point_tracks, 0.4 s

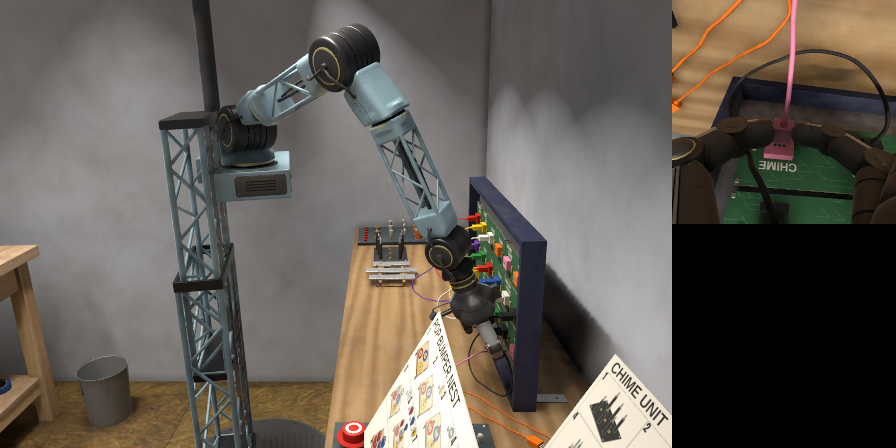R 366 293 1246, 43 87 23, 1 -26 97, 14, tips 0 -20 158, 30 121 160, 0 17 159, -30 121 159. Base. Camera 753, -5 -96 -28
0: (473.8, 306.2, 1.219)
1: (495.1, 353.2, 1.230)
2: (491.1, 346.1, 1.263)
3: (0.000, -0.020, 0.158)
4: (0.030, 0.121, 0.160)
5: (0.000, 0.017, 0.159)
6: (-0.030, 0.121, 0.159)
base: (0.000, 0.000, 0.000)

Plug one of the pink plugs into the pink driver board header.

0: (478.8, 306.0, 1.218)
1: (499.2, 351.7, 1.235)
2: (496.7, 347.5, 1.255)
3: (0.000, -0.010, 0.153)
4: (0.030, 0.121, 0.161)
5: (0.000, 0.002, 0.151)
6: (-0.030, 0.122, 0.159)
